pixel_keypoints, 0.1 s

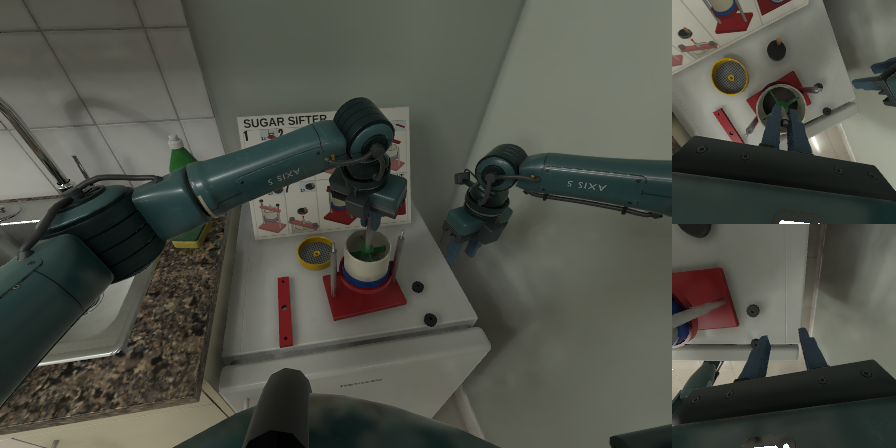R 261 62 596, -1 73 68, 93 -25 28, 40. L 63 -5 525, 15 52 84, 87 34 -36, 10. Base. Head -8 43. Camera 1428, 0 -73 -68

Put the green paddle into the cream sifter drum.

R643478500 L529447530539509527527502522 B500500500
